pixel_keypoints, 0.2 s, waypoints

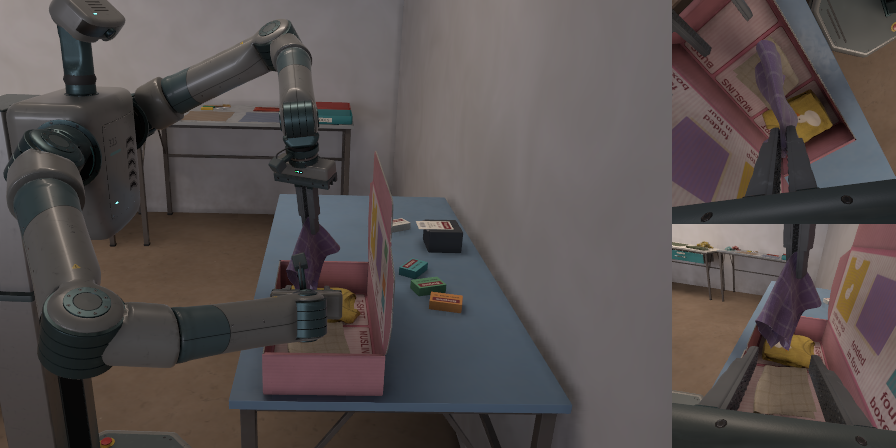R -58 140 1228, -3 -4 100, 100 2 3, 67. L -56 6 1335, 7 84 54, -90 -18 39, 8. Base. Camera 752, 3 -94 -34

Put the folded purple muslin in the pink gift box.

R470605503451595503490595503 L469435497469503497478504501 B500500500
